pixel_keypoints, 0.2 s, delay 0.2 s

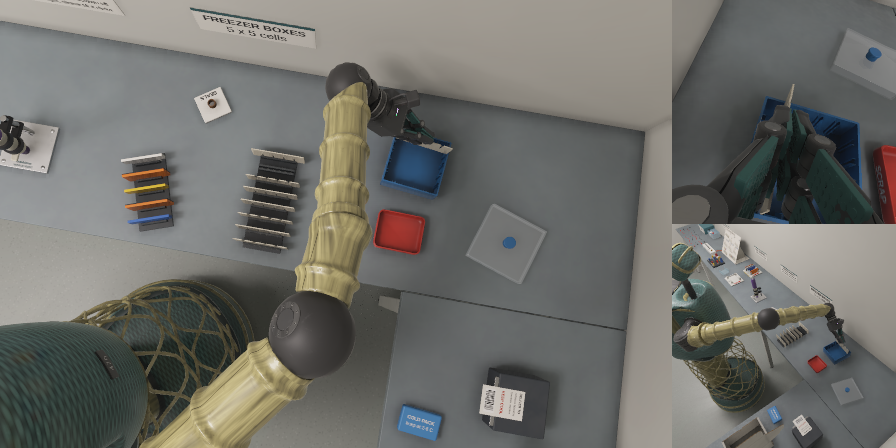R 186 -192 1034, 71 29 65, -28 95 -12, 1. Camera 1907, 1 -13 -99

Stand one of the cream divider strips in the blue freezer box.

R545334508582365504581374504
